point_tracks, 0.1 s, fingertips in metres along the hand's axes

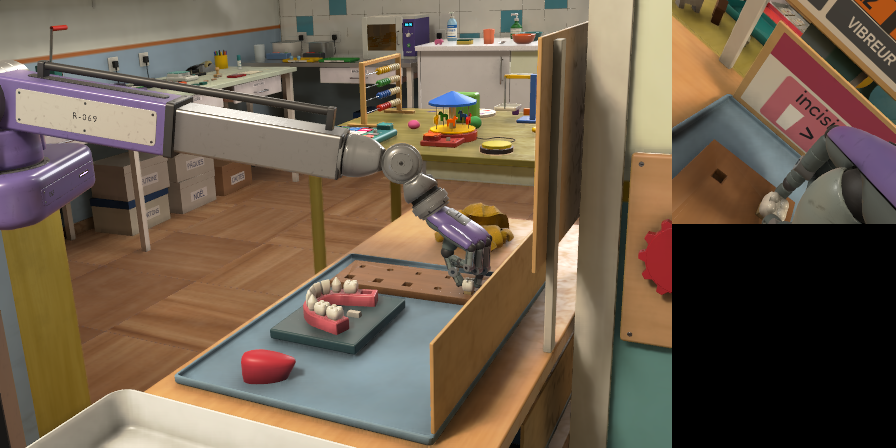R 228 96 1331, 5 95 30, 89 9 -44, 2, tips 15 32 122, 16 62 122, 6 35 84, -8 31 76, -18 32 68. Base. Camera 539, -5 -95 -30
0: (468.2, 211.8, 1.295)
1: (462.1, 278.2, 1.336)
2: (474.4, 279.8, 1.326)
3 thumb: (0.015, 0.032, 0.122)
4 index: (0.016, 0.062, 0.122)
5 middle: (0.006, 0.035, 0.084)
6 ring: (-0.008, 0.031, 0.076)
7 little: (-0.018, 0.032, 0.068)
base: (0.000, 0.000, 0.000)

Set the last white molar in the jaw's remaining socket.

0: (468.1, 212.6, 1.295)
1: (462.4, 279.0, 1.336)
2: (473.7, 280.5, 1.327)
3 thumb: (0.017, 0.045, 0.117)
4 index: (0.018, 0.048, 0.119)
5 middle: (0.007, 0.033, 0.080)
6 ring: (-0.008, 0.030, 0.072)
7 little: (-0.016, 0.031, 0.064)
